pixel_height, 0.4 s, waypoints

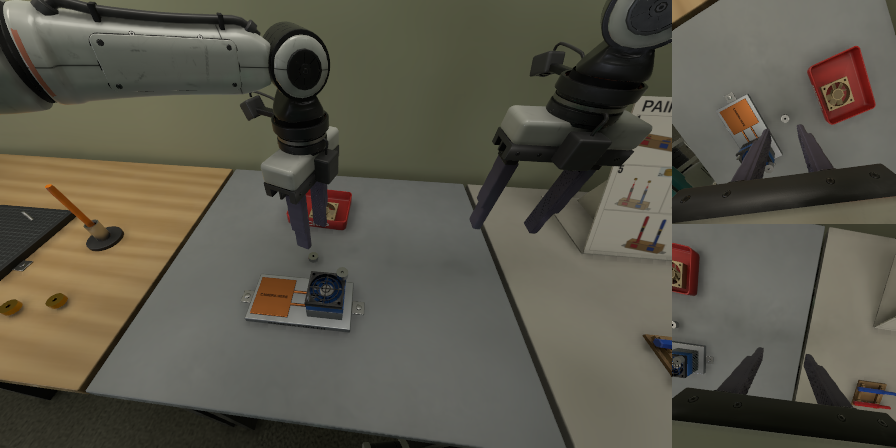R 265 281 280, 0 100 0, 99 0 -11, 74. L -42 330 306, 1 100 0, 43 0 90, 47. Base. Head -4 46. Camera 429, 0 72 70, 100 0 0

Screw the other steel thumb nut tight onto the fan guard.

R504220147 L310237070500418500503 B500500500
